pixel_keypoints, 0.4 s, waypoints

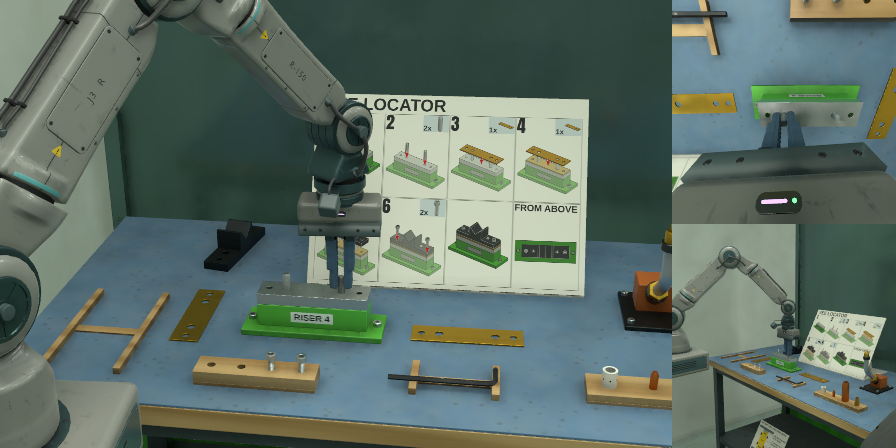R 7 75 1425, 1 92 39, -100 -1 7, 9. Base. Camera 716, -1 -92 -40

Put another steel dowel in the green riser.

R503462501519581500489581501 B500500500
